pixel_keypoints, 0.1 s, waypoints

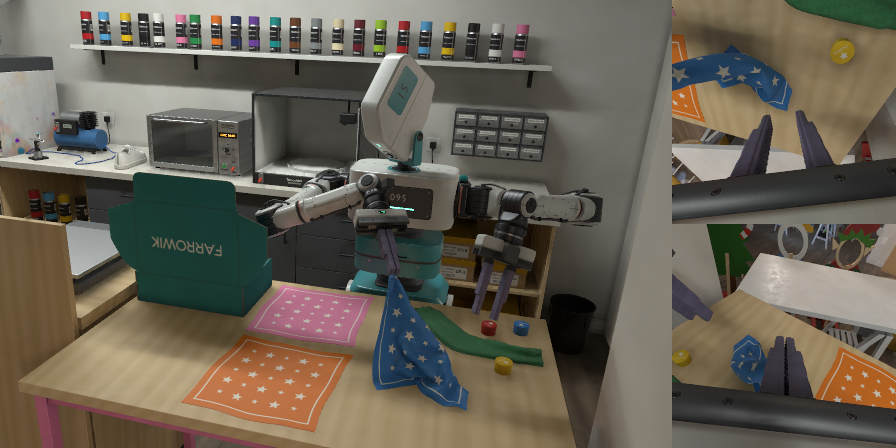R 136 103 1267, 17 77 -62, -97 3 -22, 2. L 340 199 1231, -30 95 -2, 94 30 13, 34. Base. Camera 747, 4 -95 -32

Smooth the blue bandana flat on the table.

R547492459566547449559547450 L663554500658634500637624500 B500500500
